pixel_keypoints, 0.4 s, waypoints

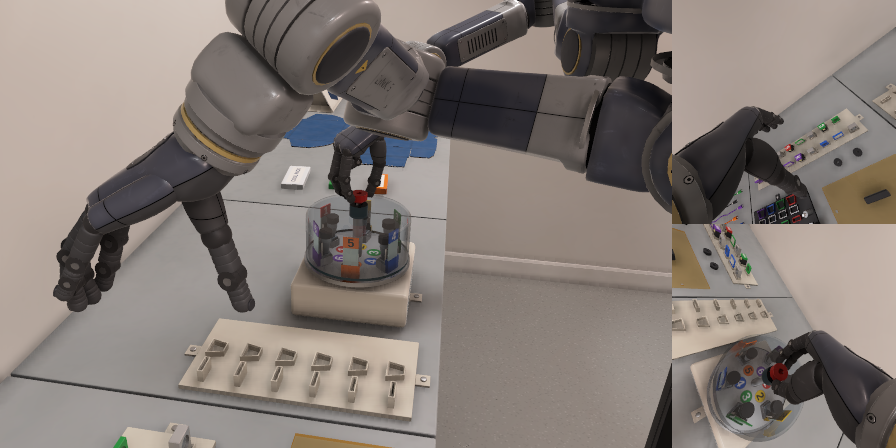R 40 -56 1037, -2 91 42, -91 17 -39, 24, tips 15 28 125, 25 67 126, 7 65 126, -11 43 56, -22 42 51. L -129 50 466, -1 90 44, 98 9 -16, 96, tips 15 12 123, 21 -106 124, 4 -106 125, -13 -107 122, -28 -104 102. Base. Camera 612, 1 -90 -44

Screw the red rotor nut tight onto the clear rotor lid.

R530341527541435532515444524t500493500i499505499m500508500r501499502l501499502 L314373501405607501265582501 B500500500
